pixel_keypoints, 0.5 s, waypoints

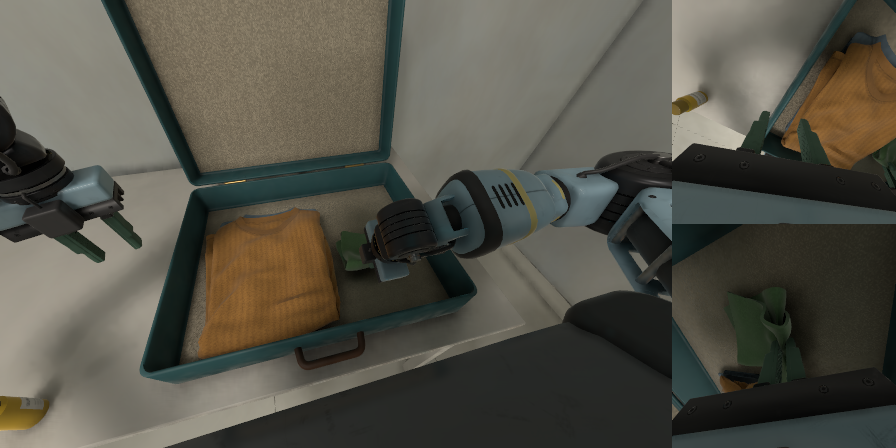R 86 84 514, -6 36 93, 22 91 -34, 8. L -350 36 355, 0 67 75, 85 -39 35, 40. Base. Head -14 49. Camera 500, 0 -66 -75

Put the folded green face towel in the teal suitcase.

R552538501540571475543584469 L207443500 B500500500
